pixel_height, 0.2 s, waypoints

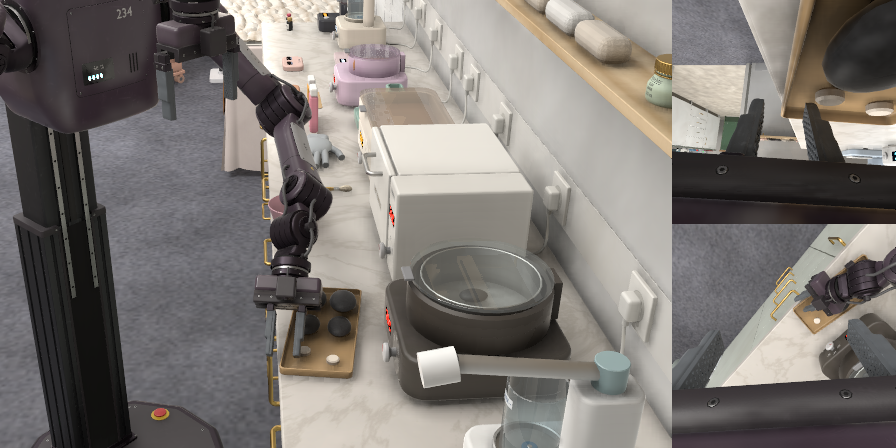R -194 424 1223, 0 100 0, 64 0 77, 110. L -76 842 1189, -6 67 -74, 100 0 -8, 34. Camera 865, 1 45 89, 100 -1 0

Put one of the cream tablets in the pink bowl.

R200100441 L282348024
